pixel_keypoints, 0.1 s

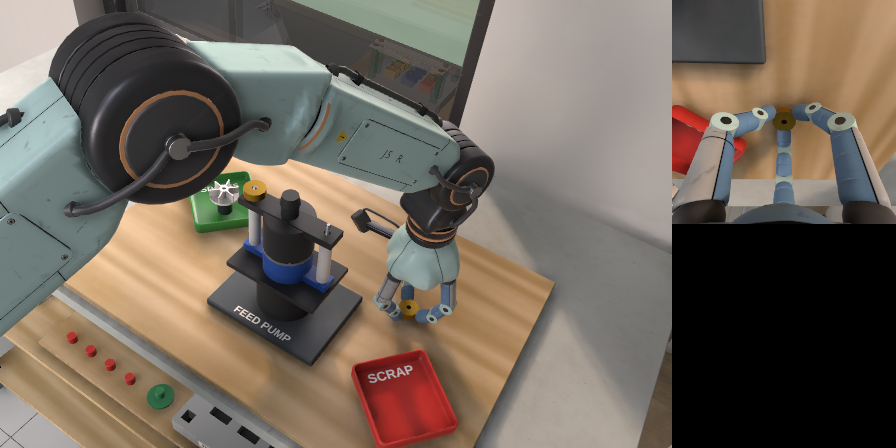R 100 113 834, -8 70 71, 87 -30 39, 23, tips 0 -19 147, 17 10 146, -16 9 146. Camera 689, 9 -70 -71

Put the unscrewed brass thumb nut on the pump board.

R588534500563627503580617496t500504499i496498498m504498498
